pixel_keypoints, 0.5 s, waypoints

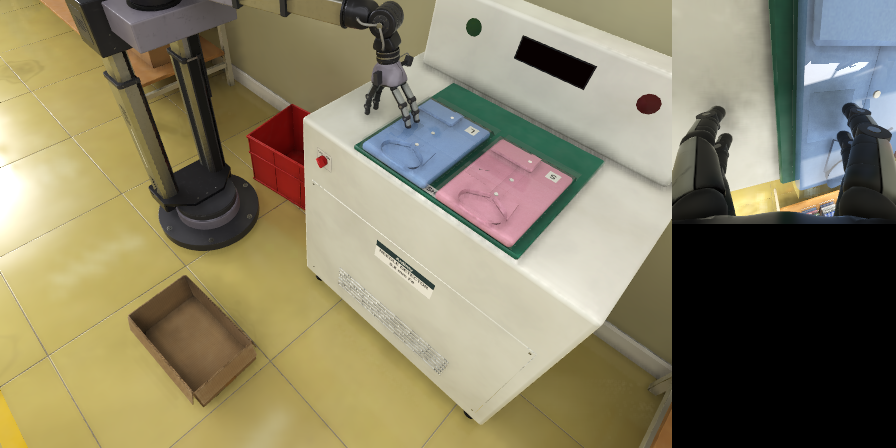R 153 -306 1165, 13 75 65, 69 40 -61, 126, tips 18 -74 147, 18 74 147, -18 74 147, -18 -74 147. Camera 1611, 4 -63 -78

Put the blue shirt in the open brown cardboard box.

R551278508
